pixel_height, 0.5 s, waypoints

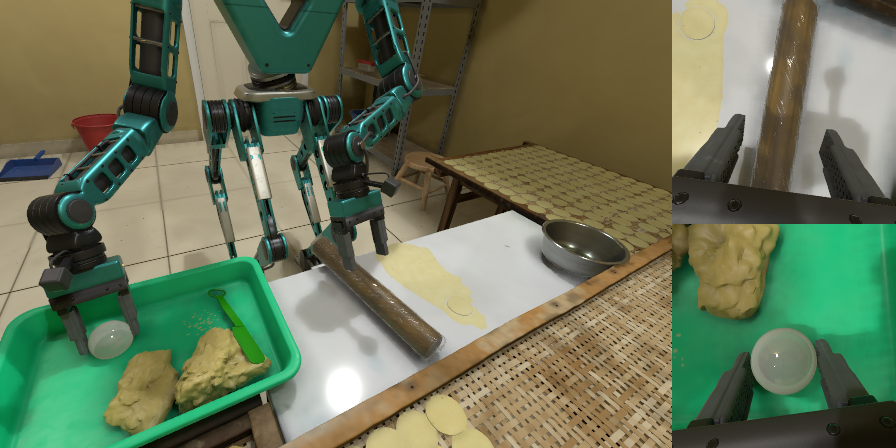R -346 461 323, 22 91 -34, -83 0 -56, 60. L 85 384 469, 27 89 -36, -79 0 -61, 74. Camera 485, 4 55 83, 100 -7 0

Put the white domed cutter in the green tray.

R108334024500499500533 L365255101499500500500
